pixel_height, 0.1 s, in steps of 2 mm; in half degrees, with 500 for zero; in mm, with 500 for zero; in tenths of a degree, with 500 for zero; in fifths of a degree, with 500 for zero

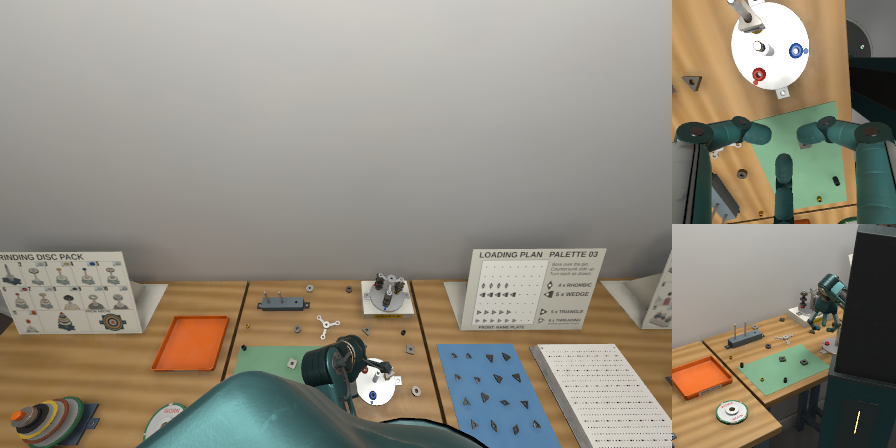R 26 757 182, 1 100 0, -71 1 -71, 29, tips 0 -23 137, 20 12 137, -20 11 137. Base. Head 50 46. Camera 1729, 0 72 69, 100 0 0

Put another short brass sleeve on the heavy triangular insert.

R325371482499502501499t500500500i500500500m500500500 E500500
